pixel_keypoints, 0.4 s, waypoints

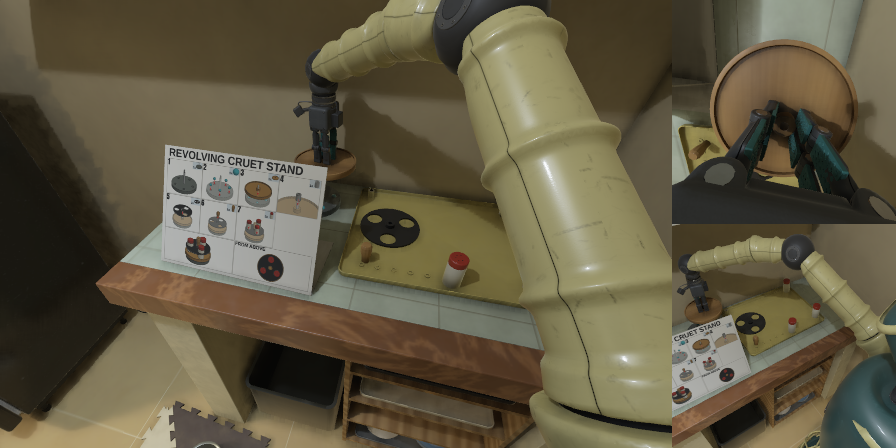R -31 -202 897, 0 77 63, 42 -57 70, 25. Base. Camera 597, 0 -77 -64

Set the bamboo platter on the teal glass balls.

R474345530474408533479400524 B500500500
